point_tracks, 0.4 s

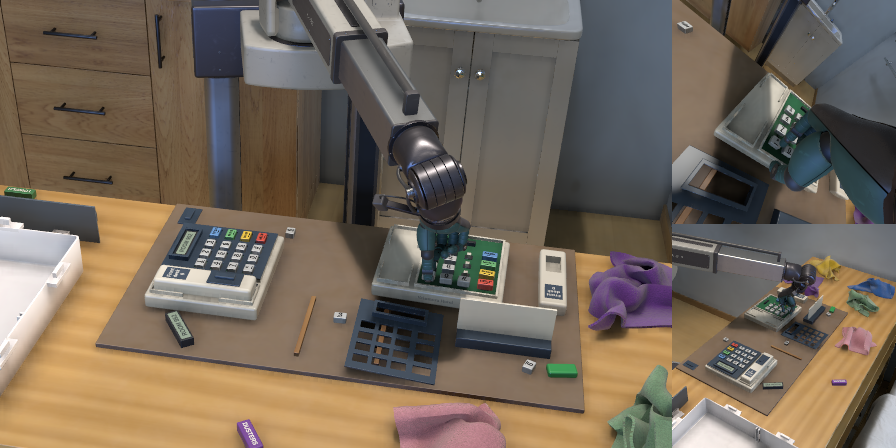R 157 73 1639, -4 91 42, 27 -40 88, 9, tips 15 28 122, 15 68 123, 6 36 86, -9 31 78, -18 32 70. Base. Camera 1025, 3 -84 -54
0: (435.3, 201.0, 1.588)
1: (427.8, 271.1, 1.626)
2: (431.1, 263.5, 1.651)
3: (0.015, 0.028, 0.122)
4: (0.015, 0.068, 0.123)
5: (0.006, 0.036, 0.086)
6: (-0.009, 0.031, 0.078)
7: (-0.018, 0.032, 0.070)
base: (0.000, 0.000, 0.000)

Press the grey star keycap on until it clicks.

0: (437.2, 202.4, 1.589)
1: (427.7, 272.6, 1.626)
2: (431.0, 264.7, 1.653)
3: (0.015, 0.027, 0.122)
5: (0.006, 0.036, 0.087)
7: (-0.018, 0.033, 0.071)
